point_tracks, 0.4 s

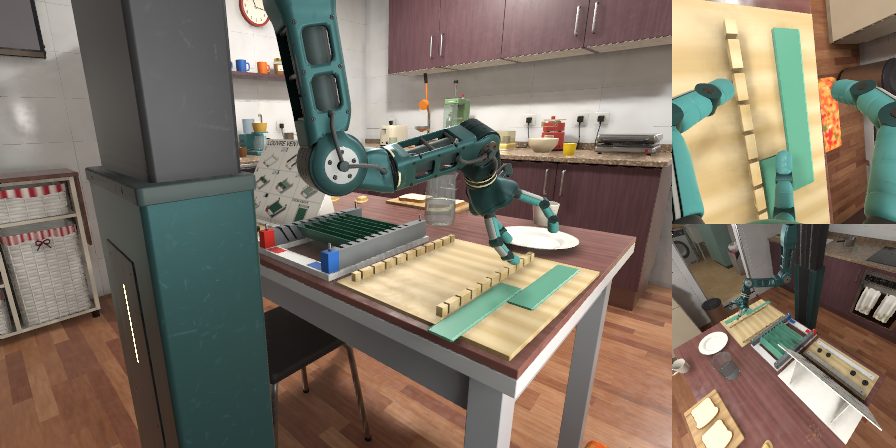R 373 33 750, 62 78 13, 12 8 -99, 94, tips 0 -57 152, 48 28 153, -47 27 152. Base. Camera 322, -2 -96 -26
0: (488.3, 192.1, 0.734)
1: (505.9, 236.2, 0.806)
2: (541.1, 243.1, 0.693)
3: (0.000, -0.057, 0.152)
4: (0.048, 0.028, 0.153)
5: (-0.047, 0.027, 0.152)
base: (0.000, 0.000, 0.000)

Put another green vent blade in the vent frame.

0: (525.3, 184.5, 0.707)
1: (527.3, 239.0, 0.772)
2: (545.7, 251.5, 0.680)
3: (0.000, -0.047, 0.152)
4: (0.038, 0.022, 0.153)
5: (-0.038, 0.022, 0.152)
